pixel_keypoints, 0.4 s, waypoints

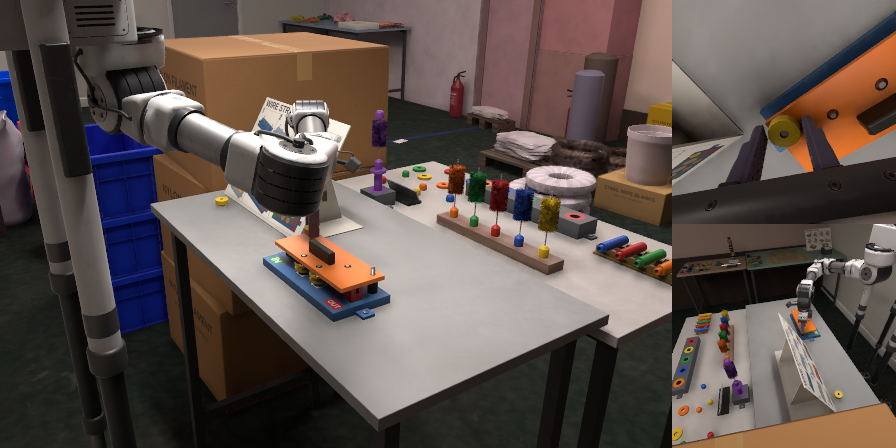R -48 5 1252, 0 92 38, 16 38 -91, 40. Base. Camera 550, 0 -93 -38

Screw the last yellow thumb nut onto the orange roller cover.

R456394510455470509462486511
